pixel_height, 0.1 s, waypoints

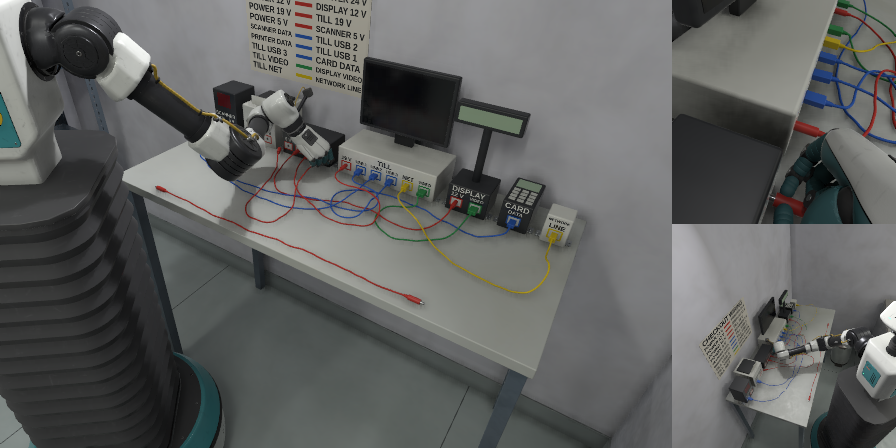R -25 673 1245, 10 90 43, 82 17 -55, 0, tips 16 36 106, 18 56 108, 7 45 63, -10 43 56, -22 42 51. Base. Camera 695, 2 59 81, 100 -3 0

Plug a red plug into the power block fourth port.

R321159022501499500501t505516491i504483488m500500500r500500500l500500500 B500500500
